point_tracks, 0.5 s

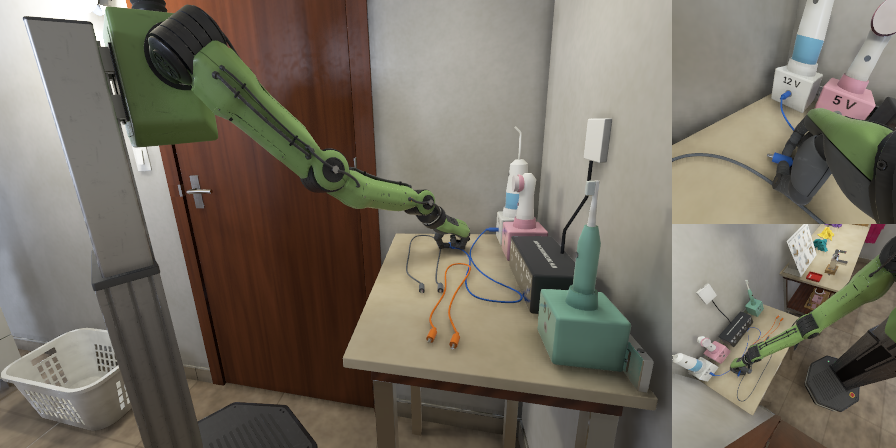R 348 74 999, 15 78 61, 99 -12 -9, 1, tips 18 34 106, 19 56 108, 7 44 65, -10 41 57. Base. Camera 373, -9 -96 -27
0: (454.0, 215.7, 0.926)
1: (447.6, 248.0, 1.000)
2: (454.8, 247.2, 0.998)
3: (0.018, 0.034, 0.106)
4: (0.019, 0.056, 0.108)
5: (0.007, 0.044, 0.065)
6: (-0.010, 0.041, 0.057)
base: (0.000, 0.000, 0.000)

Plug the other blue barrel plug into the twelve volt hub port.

0: (454.7, 206.6, 0.879)
1: (450.4, 239.4, 0.957)
2: (457.7, 238.6, 0.953)
3: (0.018, 0.037, 0.105)
4: (0.020, 0.051, 0.106)
5: (0.007, 0.044, 0.066)
6: (-0.010, 0.042, 0.058)
